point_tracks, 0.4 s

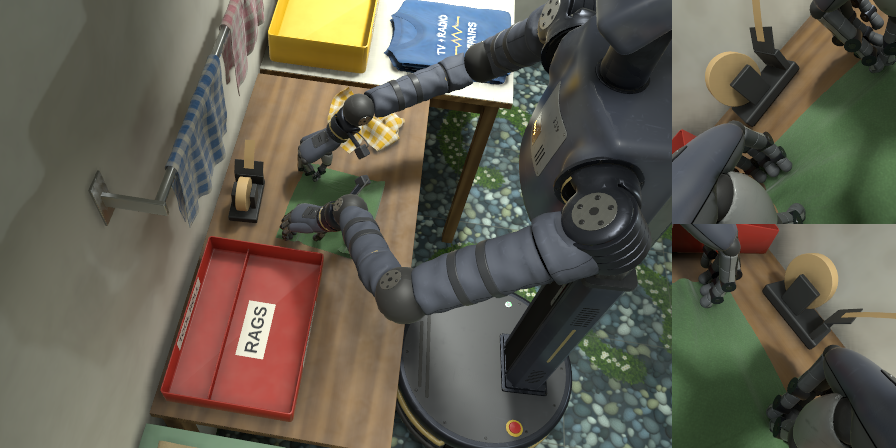R -52 -122 1623, -3 55 84, -97 20 -17, 0, tips 13 40 124, 22 48 125, 4 50 124, -13 51 122, -28 53 109. L -66 22 1540, -6 53 85, 88 42 -21, 36, tips 16 -27 123, 21 -76 125, 4 -79 125, -13 -80 122, -27 -82 109. Base. Camera 2099, 3 -54 -84
0: (314.7, 143.1, 1.522)
1: (318.2, 173.6, 1.625)
2: (310.4, 175.1, 1.621)
3: (0.013, 0.040, 0.124)
4: (0.022, 0.048, 0.125)
5: (0.004, 0.050, 0.124)
6: (-0.013, 0.051, 0.122)
7: (-0.028, 0.053, 0.109)
10: (308.2, 204.3, 1.438)
11: (317.4, 237.4, 1.534)
12: (296.9, 227.3, 1.545)
13: (0.016, -0.027, 0.123)
14: (0.021, -0.076, 0.125)
15: (0.004, -0.079, 0.125)
16: (-0.013, -0.080, 0.122)
17: (-0.027, -0.082, 0.109)
base: (0.000, 0.000, 0.000)

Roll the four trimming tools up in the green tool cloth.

0: (314.5, 143.1, 1.523)
1: (318.0, 173.5, 1.625)
2: (310.2, 175.0, 1.621)
3: (0.015, 0.044, 0.123)
4: (0.022, 0.049, 0.125)
6: (-0.013, 0.052, 0.122)
10: (308.5, 205.4, 1.440)
11: (322.8, 241.0, 1.533)
12: (291.6, 225.6, 1.550)
13: (0.015, -0.002, 0.124)
14: (0.021, -0.081, 0.126)
15: (0.004, -0.081, 0.125)
16: (-0.013, -0.082, 0.122)
17: (-0.027, -0.083, 0.109)
